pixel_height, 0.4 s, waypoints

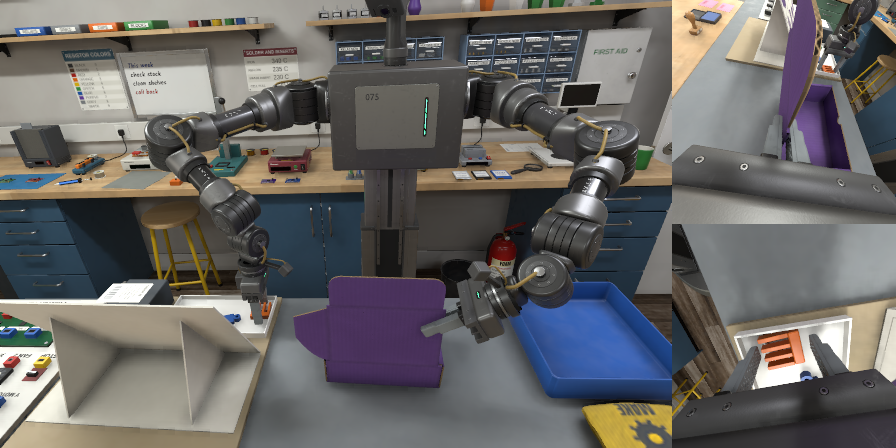R -224 643 759, 0 100 -1, 0 -1 -100, 68. L 145 497 522, -83 54 13, 15 0 99, 7. Base. Camera 673, -2 47 88, 100 5 0

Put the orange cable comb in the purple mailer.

R260309029500500500495 L429328172500500499493 B500500500
